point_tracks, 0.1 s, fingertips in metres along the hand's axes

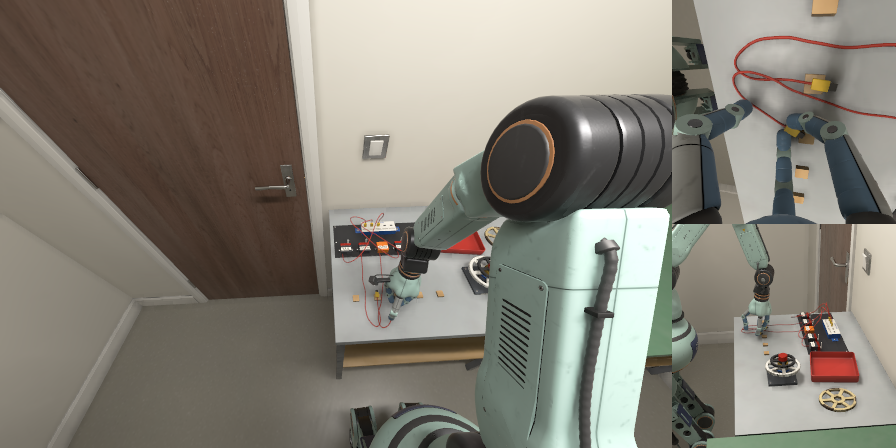R 182 240 684, -6 78 63, 42 -55 72, 33, tips 0 -48 147, 11 6 146, -11 6 146. Base. Camera 688, 0 -68 -74
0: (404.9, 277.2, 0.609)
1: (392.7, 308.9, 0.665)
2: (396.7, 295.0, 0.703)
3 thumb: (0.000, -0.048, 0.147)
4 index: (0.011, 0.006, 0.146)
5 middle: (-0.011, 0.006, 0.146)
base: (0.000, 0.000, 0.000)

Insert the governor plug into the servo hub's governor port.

0: (405.1, 277.5, 0.610)
1: (393.2, 307.3, 0.670)
2: (396.1, 297.3, 0.698)
4 index: (0.001, 0.005, 0.142)
5 middle: (-0.001, 0.005, 0.141)
